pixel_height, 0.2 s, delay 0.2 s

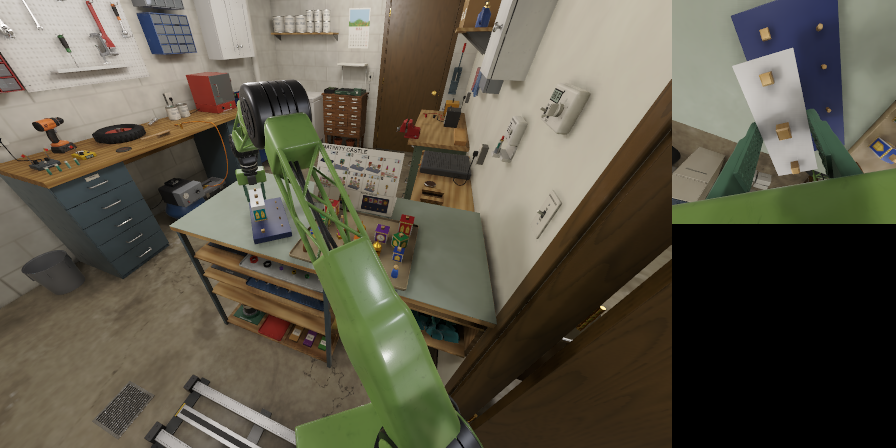R -348 563 903, 0 100 0, 94 0 33, 56. Base. Head -14 38. Camera 691, 0 61 79, 100 0 0

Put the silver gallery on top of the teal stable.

R256199122500500500490 B500500500 E500500
